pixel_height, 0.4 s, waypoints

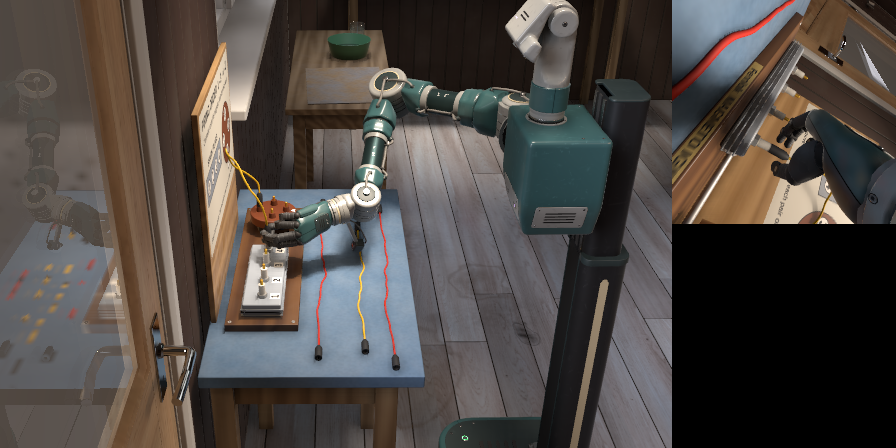R -148 900 1556, -95 16 25, -26 -1 -97, 28, tips 14 25 125, 24 68 125, 6 68 125, -10 40 64, -22 40 58. Base. Camera 1001, 0 49 87, 100 0 0

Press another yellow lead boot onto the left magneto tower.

R278231100501500500501t500499500i500500500m500500500r500500502l500500500 B500500500
